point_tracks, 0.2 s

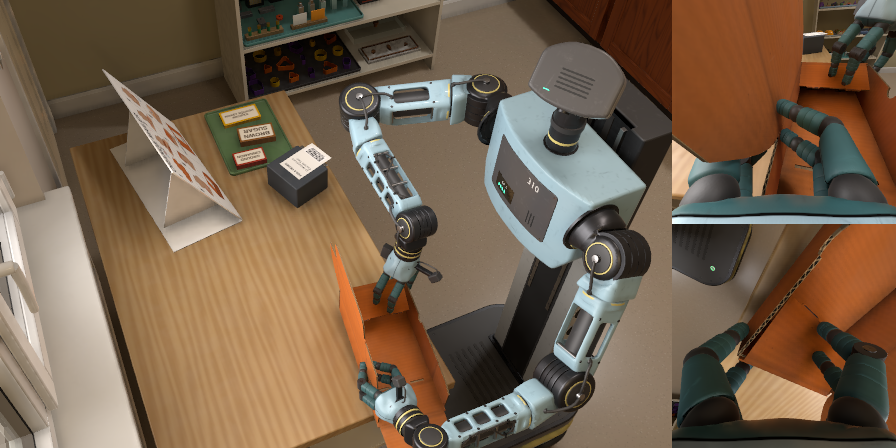R 129 156 1699, -17 71 68, -52 52 -67, 70, tips 19 -44 131, 19 42 131, -19 41 131, -19 -39 132. L 72 305 1552, -47 -51 72, 88 -31 35, 0, tips 19 -1 127, 19 -13 130, -19 -10 132, -19 2 128. Base. Camera 1477, 1 -63 -77
0: (404.0, 255.9, 1.617)
1: (400.8, 280.3, 1.730)
2: (382.2, 303.4, 1.669)
3: (0.019, -0.044, 0.131)
4: (0.019, 0.042, 0.131)
5: (-0.019, 0.041, 0.131)
6: (-0.019, -0.039, 0.132)
10: (400.4, 409.7, 1.466)
11: (373.7, 367.9, 1.556)
12: (365.4, 371.6, 1.548)
13: (0.019, -0.001, 0.127)
14: (0.019, -0.013, 0.130)
15: (-0.019, -0.010, 0.132)
16: (-0.019, 0.002, 0.128)
base: (0.000, 0.000, 0.000)

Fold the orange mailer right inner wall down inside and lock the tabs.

0: (397.6, 263.2, 1.620)
1: (399.7, 283.4, 1.735)
2: (381.2, 309.3, 1.682)
3: (0.019, -0.043, 0.132)
4: (0.019, 0.043, 0.131)
5: (-0.019, 0.042, 0.131)
6: (-0.019, -0.040, 0.132)
10: (400.2, 411.7, 1.471)
11: (373.9, 370.5, 1.562)
12: (365.6, 374.2, 1.555)
13: (0.018, -0.015, 0.118)
14: (0.019, 0.017, 0.111)
15: (-0.019, 0.025, 0.108)
16: (-0.019, -0.022, 0.111)
